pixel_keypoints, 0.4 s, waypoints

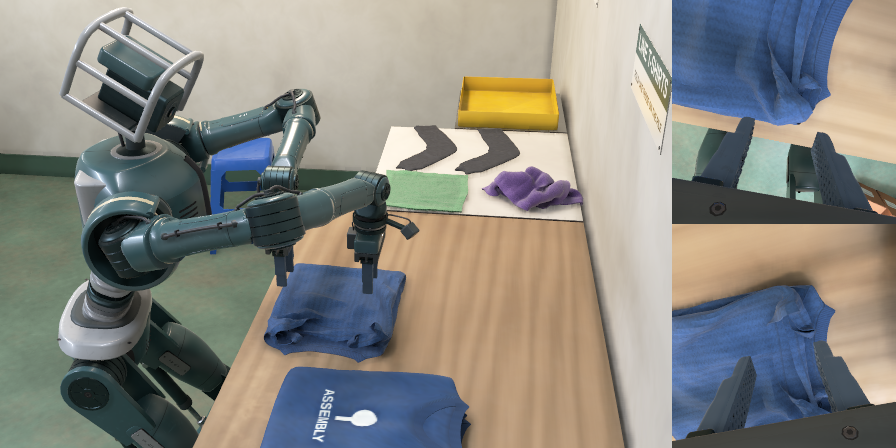R 70 114 1702, 2 88 47, -19 47 -86, 51. L -106 102 1733, 3 89 45, -18 45 -87, 50. Base. Camera 1836, -2 -89 -46

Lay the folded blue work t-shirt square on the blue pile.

R533505500535569500530596500 L446495500 B506516500
